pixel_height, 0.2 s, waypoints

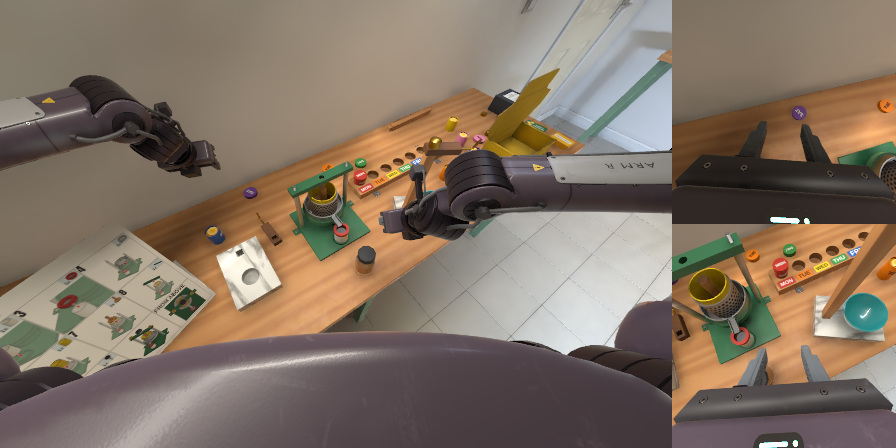R 146 470 321, -11 83 55, 98 0 20, 48. L -357 431 465, -14 83 54, 97 0 25, 48. Base. Camera 657, 0 84 54, 100 0 0

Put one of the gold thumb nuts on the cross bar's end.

R392218187500500500500 L204166225500500500500 B503487501
